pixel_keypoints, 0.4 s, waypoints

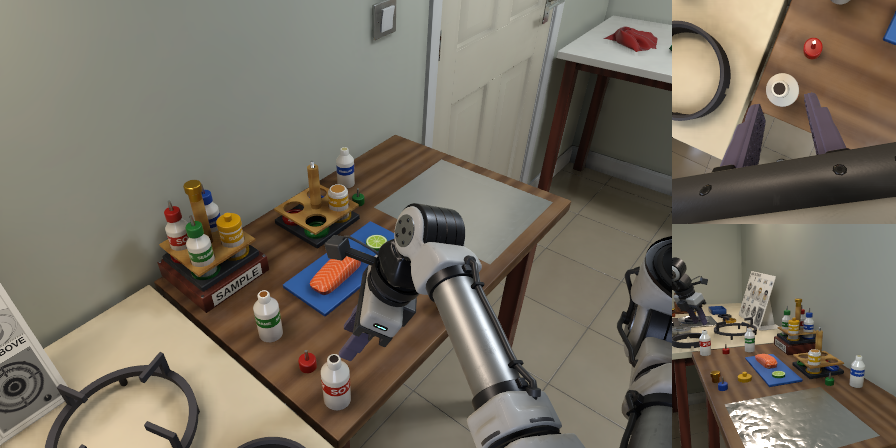R 21 163 744, -39 68 62, 15 -62 77, 39. Base. Camera 735, -5 -79 -62

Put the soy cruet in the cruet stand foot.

R533630544496724539501677537
